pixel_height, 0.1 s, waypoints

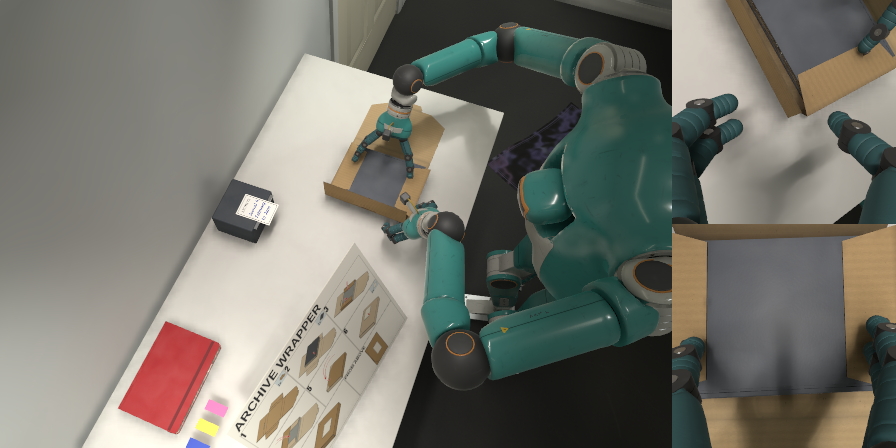R 103 1199 760, -21 87 -44, -93 -4 37, 126, tips 0 -76 145, 12 74 147, -12 76 146. L 146 1160 578, -24 82 51, 80 -13 58, 72, tips 0 46 145, 12 -45 146, -12 -43 146. Base. Camera 1239, -2 90 44, 100 2 0

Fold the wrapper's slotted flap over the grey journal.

R383166030499500497493t500504502i500500500m500489504 L400227069496512510504t500502500i500499500m500497500 B500500500
